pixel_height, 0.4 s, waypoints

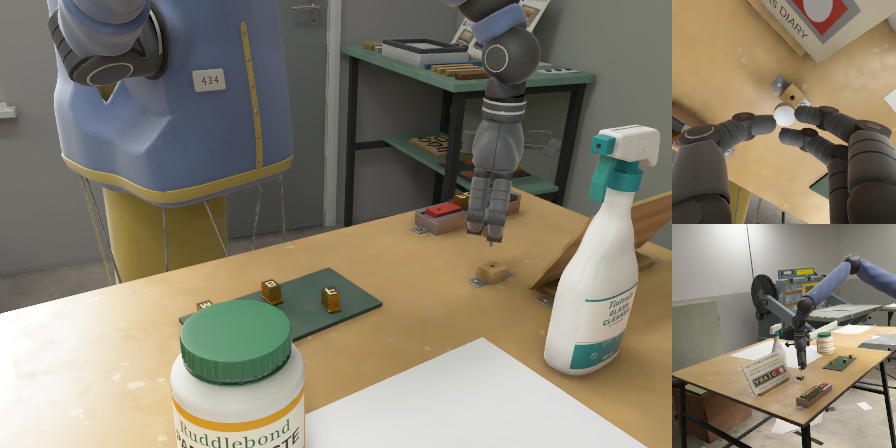R 243 381 834, 0 100 1, -32 1 -95, 11, tips 0 -21 159, 15 21 161, -15 4 158. Base. Camera 456, 1 41 91, 100 -2 0

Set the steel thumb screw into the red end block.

R451198085498416498489t500505497i500493497m500500500 B500500500
